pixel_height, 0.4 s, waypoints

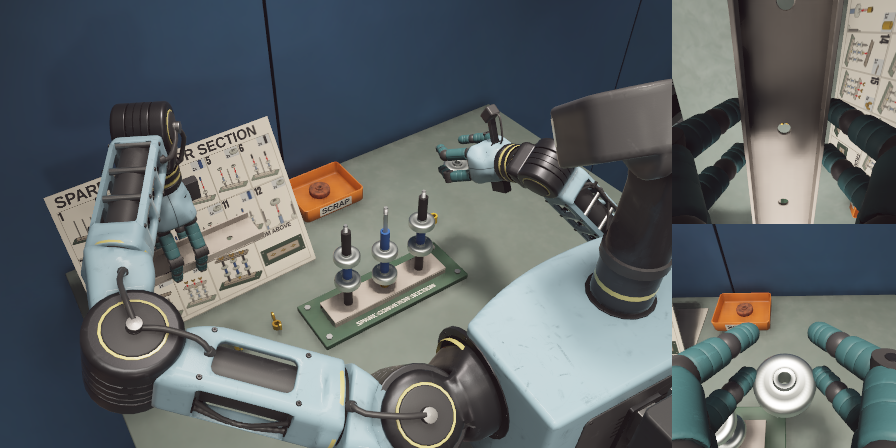R 185 685 916, -46 44 77, 86 0 52, 32, tips 19 -24 131, 19 24 131, -19 28 132, -19 -28 132. L -252 665 664, 0 100 0, -53 0 85, 50, tips 19 33 131, 19 -33 131, -19 -33 131, -19 33 131. Base. Camera 941, -2 68 74, 100 4 0

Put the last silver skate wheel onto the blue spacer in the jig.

R419163277500500500501t500500500i500500500m500472490r500527491 L179253277500500500485t500481496i499531490m499530490r499470491 B500500500
